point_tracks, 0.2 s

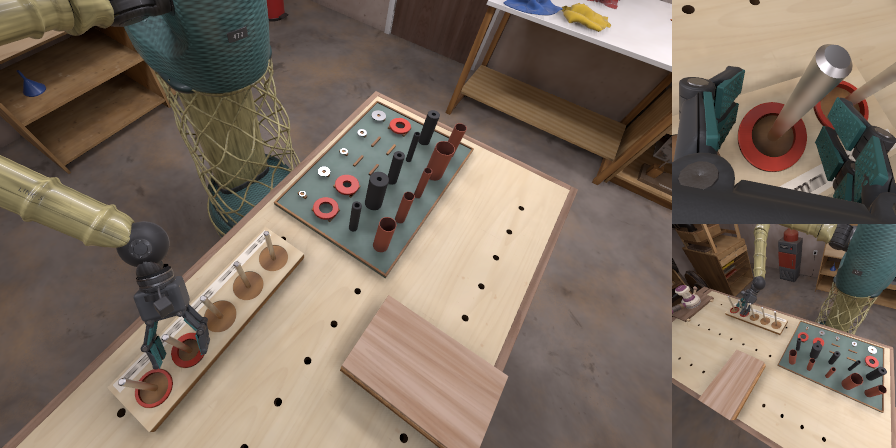R -317 258 674, 20 95 23, -95 25 -19, 78. Base. Camera 1697, 4 -51 -86
0: (161.8, 296.0, 0.646)
1: (205.1, 341.0, 0.683)
2: (155.7, 356.1, 0.665)
base: (0.000, 0.000, 0.000)

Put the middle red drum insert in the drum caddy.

0: (152.0, 288.4, 0.609)
1: (198.3, 336.4, 0.646)
2: (145.9, 352.3, 0.628)
